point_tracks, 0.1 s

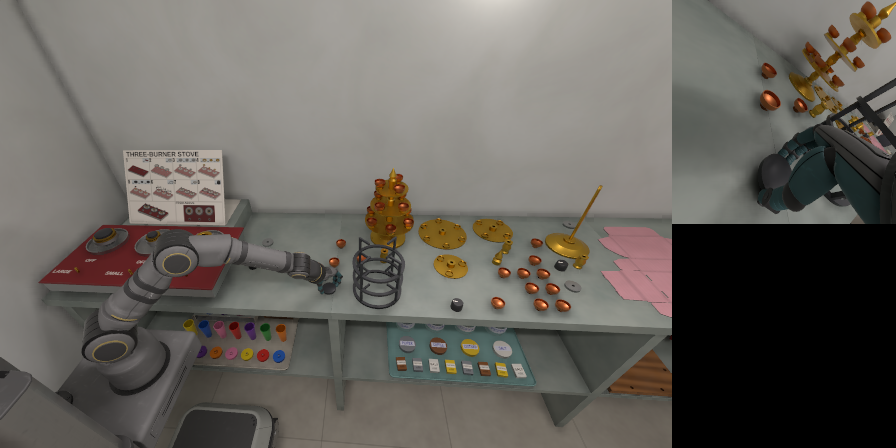R -24 216 1029, 4 79 62, 77 -42 49, 43, tips 13 10 105, 18 65 105, 3 65 105. Base. Camera 1678, -4 -79 -61
0: (325.8, 261.0, 0.955)
1: (320.7, 290.6, 1.013)
2: (334.9, 281.0, 1.044)
3: (0.013, 0.010, 0.105)
4: (0.018, 0.065, 0.105)
5: (0.003, 0.065, 0.105)
base: (0.000, 0.000, 0.000)

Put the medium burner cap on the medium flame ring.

0: (325.3, 258.8, 0.949)
1: (322.0, 287.4, 1.012)
2: (332.8, 280.2, 1.035)
3: (0.014, 0.024, 0.103)
4: (0.018, 0.056, 0.104)
5: (0.003, 0.060, 0.104)
